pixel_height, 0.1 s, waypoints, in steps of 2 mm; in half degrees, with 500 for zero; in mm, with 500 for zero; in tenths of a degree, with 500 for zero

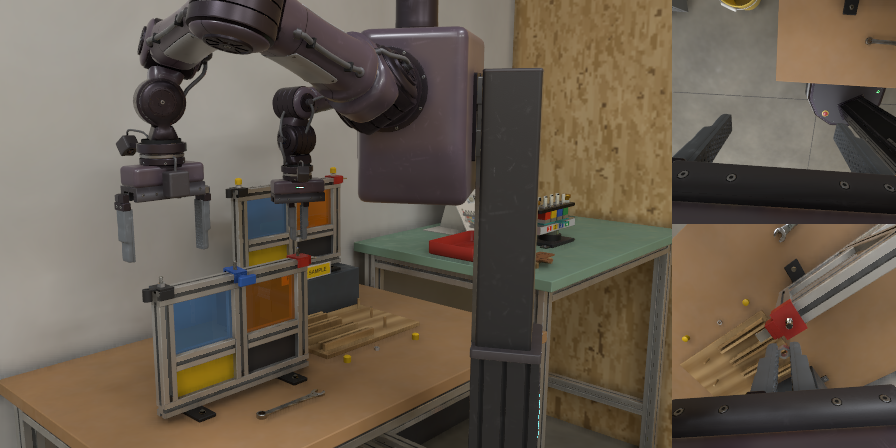R -84 318 1559, 0 100 0, -96 1 -28, 12. L -248 228 1029, 0 100 0, 72 0 69, 110. Base. Camera 1344, 0 19 98, 100 1 0

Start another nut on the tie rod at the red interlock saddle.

R294235511499494500488 L166246558500500500500
